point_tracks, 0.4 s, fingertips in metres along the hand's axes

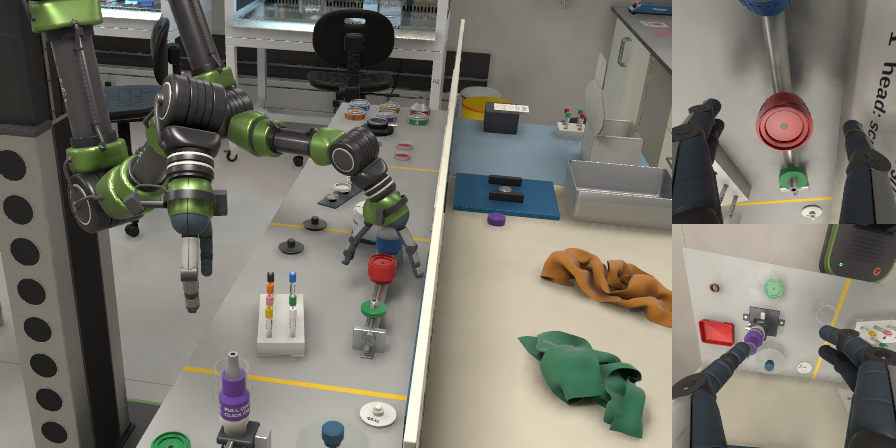R -189 79 1015, -3 90 43, -8 -43 90, 74, tips 0 -46 146, 12 45 147, -12 45 147. L 93 77 1499, -3 90 43, 93 19 -33, 126, tips 0 75 146, 12 -73 147, -12 -73 147. Base. Camera 1622, 3 -90 -43
0: (189.9, 199.7, 0.963)
1: (191.3, 299.5, 0.972)
2: (197.4, 264.7, 1.057)
3 thumb: (0.000, -0.046, 0.146)
4 index: (0.012, 0.045, 0.147)
5 middle: (-0.012, 0.045, 0.147)
10: (385.3, 206.9, 1.447)
11: (416.9, 269.5, 1.475)
12: (347.4, 254.3, 1.523)
13 thumb: (0.000, 0.075, 0.146)
14 index: (0.012, -0.073, 0.147)
15 middle: (-0.012, -0.073, 0.147)
base: (0.000, 0.000, 0.000)

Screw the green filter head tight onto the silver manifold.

0: (181.3, 212.3, 0.963)
1: (182.4, 312.1, 0.972)
2: (189.8, 276.2, 1.057)
10: (385.9, 197.5, 1.440)
11: (417.8, 260.3, 1.469)
12: (347.5, 245.8, 1.515)
13 thumb: (0.000, 0.072, 0.146)
14 index: (0.012, -0.071, 0.147)
15 middle: (-0.012, -0.071, 0.147)
